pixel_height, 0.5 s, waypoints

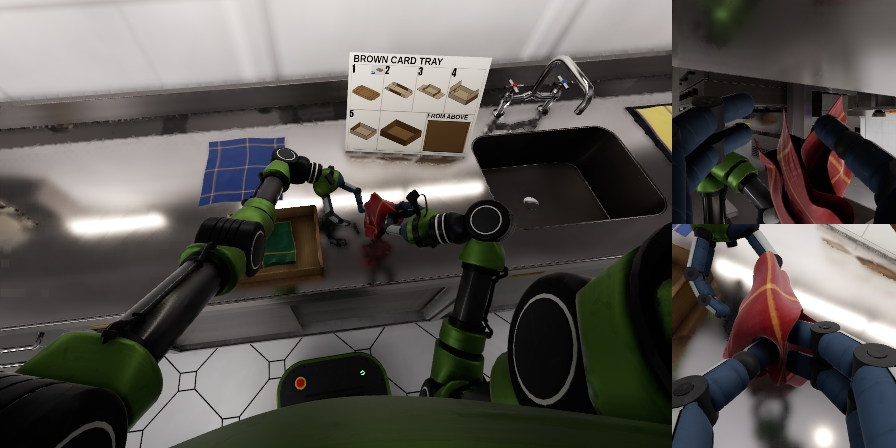R 142 631 375, -33 67 67, 82 -14 55, 1, tips 0 -11 145, 12 8 146, -12 6 146. L 47 742 439, 61 46 -64, 75 -8 66, 41, tips 0 29 145, 12 -28 147, -12 -29 147. Base. Camera 813, 0 88 48, 100 0 0

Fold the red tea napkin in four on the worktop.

R394213182500500500499t500510496i500494497m500493497 L350210084500496499505t500502500i500497500m500497500 B500500500
